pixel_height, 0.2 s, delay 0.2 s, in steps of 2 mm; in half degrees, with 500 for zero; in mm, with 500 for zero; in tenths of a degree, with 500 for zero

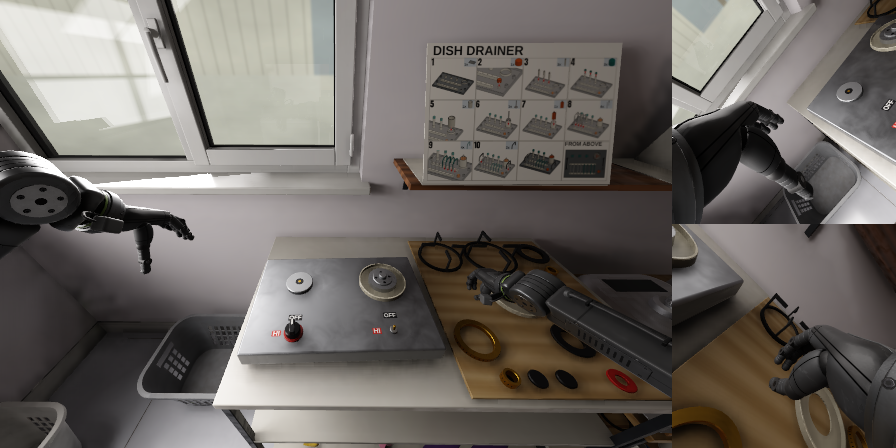R 394 515 418, 3 98 18, 3 -18 98, 17, tips 12 24 104, 20 54 105, 5 54 105, -8 34 55, -18 33 50. L -327 289 333, 0 100 0, -23 0 -97, 81, tips 13 10 103, 18 -89 104, 3 -90 105, -11 -90 102, -24 -88 86. Base. Camera 1375, 0 56 83, 100 0 0

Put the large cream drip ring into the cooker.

R511300422507538500501t500499500i500500500m500500500r499500500l500500500 L168250543 B500500500
